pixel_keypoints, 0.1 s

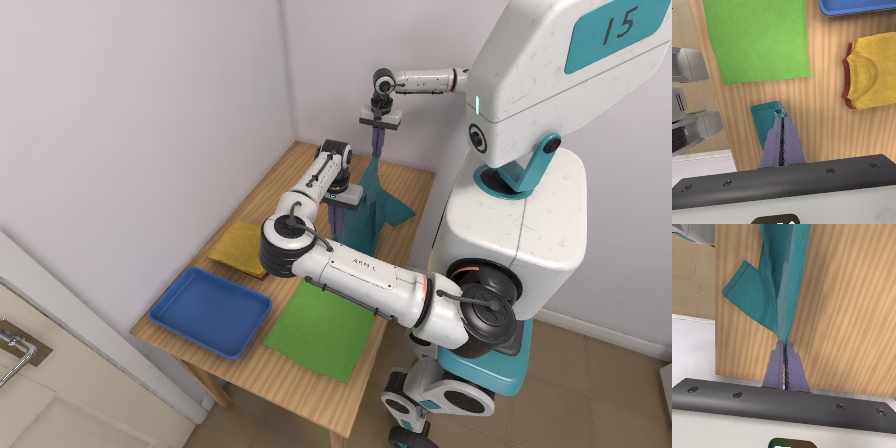R 146 -252 1189, 1 68 74, -93 -27 26, 4. L 1 17 944, 1 68 74, -93 -27 26, 3. Base. Camera 1662, -1 -68 -74

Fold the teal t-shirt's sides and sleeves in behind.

R544347500544393502539392499 L500460502499505501503507503 B503499501
